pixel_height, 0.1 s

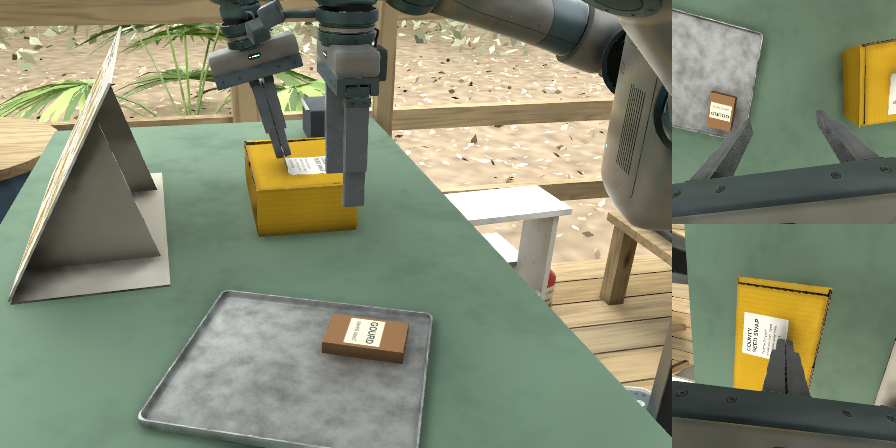R -81 328 983, 25 97 5, -95 25 -19, 0. L 13 292 759, 0 100 0, -19 0 98, 100. Base. Camera 434, 1 42 91, 100 -1 0

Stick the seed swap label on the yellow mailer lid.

R284152098497500516535 L343178142 B500500500
